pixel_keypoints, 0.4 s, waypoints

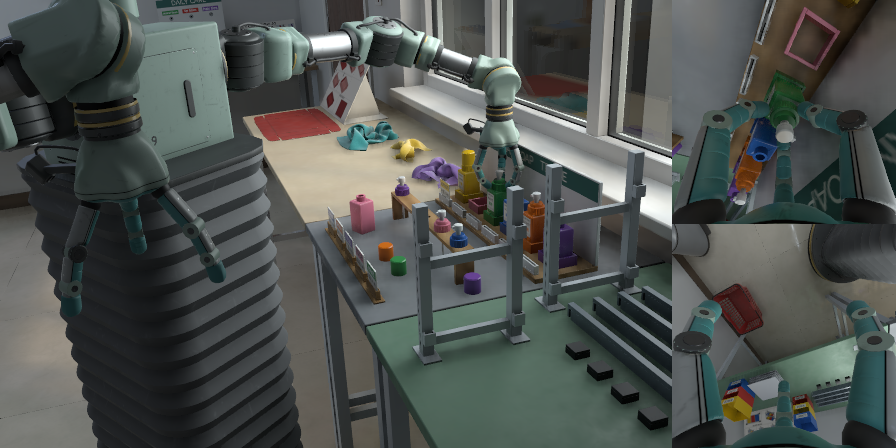R -204 49 700, 9 92 37, 65 -34 68, 142, tips 0 -82 147, 71 41 147, -71 41 147. L 383 -101 1554, 9 92 37, 34 -38 86, 38, tips 0 26 146, 24 -14 146, -23 -14 147. Base. Camera 620, -9 -92 -37

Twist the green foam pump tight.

R283405500237615500367527500 L661360500663430498660440502t500500500i496503500m507505500 B500500500
